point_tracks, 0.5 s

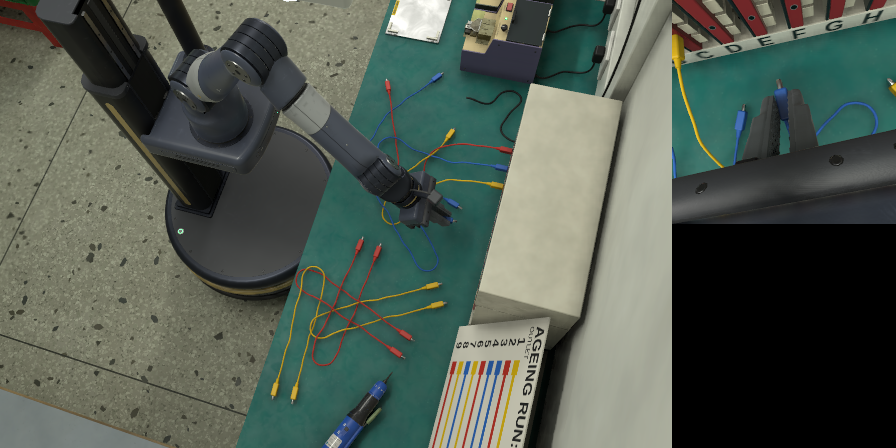R 237 -14 1487, 68 38 63, -21 92 -33, 11. Base. Camera 2248, -11 -36 -92
0: (409.6, 194.3, 1.411)
1: (444.1, 210.2, 1.492)
2: (442.0, 223.1, 1.482)
base: (0.000, 0.000, 0.000)

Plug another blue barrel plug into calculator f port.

0: (437.8, 210.5, 1.415)
1: (470.4, 230.9, 1.490)
2: (468.3, 239.2, 1.484)
